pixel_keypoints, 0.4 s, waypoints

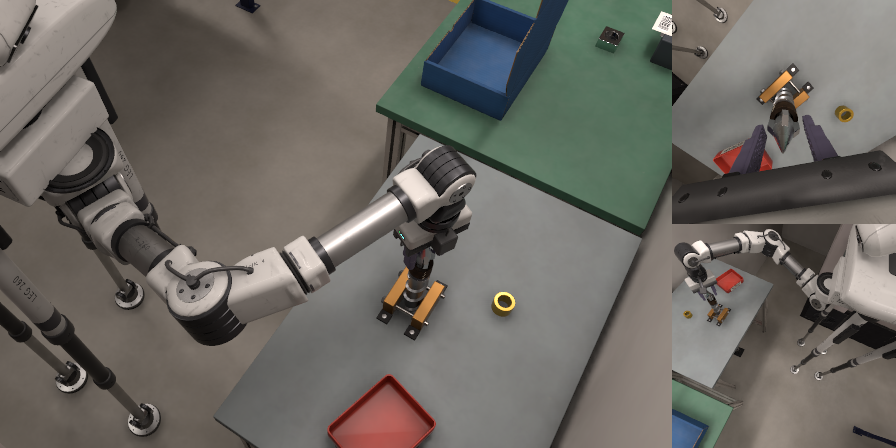R 148 51 1047, -1 52 85, 89 -39 25, 48. Base. Camera 1932, 0 -53 -85

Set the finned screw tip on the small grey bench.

R597487500568533515606556485
